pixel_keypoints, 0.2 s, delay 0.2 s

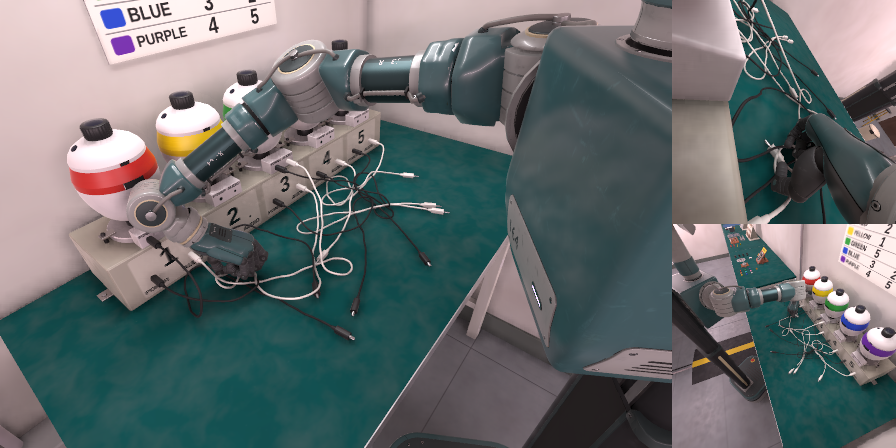R -187 99 736, 4 77 63, 99 -12 8, 12, tips 17 28 106, 17 67 108, 6 44 74, -10 40 66, -21 40 59. Base. Camera 538, -3 -78 -62

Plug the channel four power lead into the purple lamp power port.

R398502478403574479419570481t500500501i500500500m500500500r500500500l500500500 B500500500
